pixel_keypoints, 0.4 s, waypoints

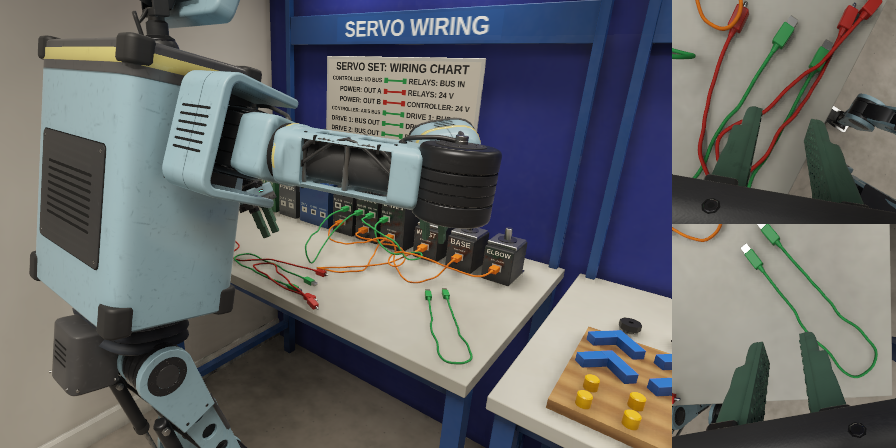R 209 24 960, 14 80 58, 85 20 -49, 25. L -176 18 1202, 37 92 14, -41 30 -86, 34. Base. Camera 566, 2 -94 -34

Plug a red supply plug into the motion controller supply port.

R595444500586512500606518500 L454491437458565420476558410 B500500500
